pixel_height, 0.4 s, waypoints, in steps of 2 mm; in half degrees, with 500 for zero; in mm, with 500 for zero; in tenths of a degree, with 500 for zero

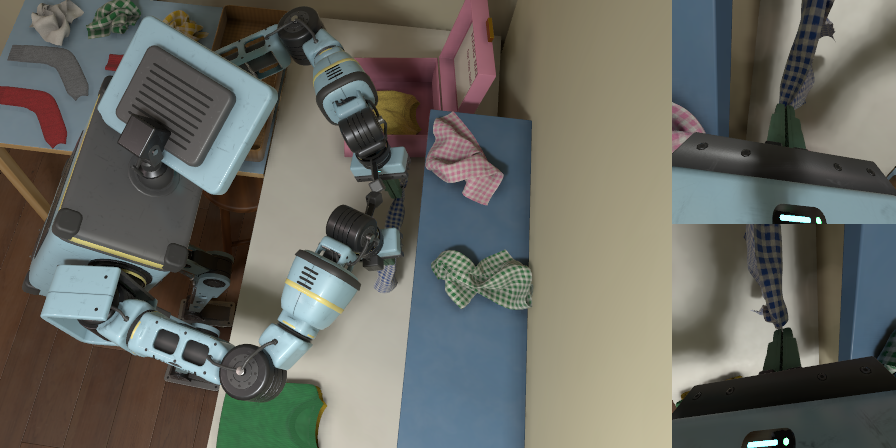R 96 1331 572, 37 92 11, 93 -37 -3, 1. L 116 1328 727, 37 92 -15, -91 39 14, 1. Base. Camera 2399, -1 90 44, 100 1 0

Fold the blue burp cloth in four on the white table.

R387264526502485500499 L395192527500500500499 B500500500
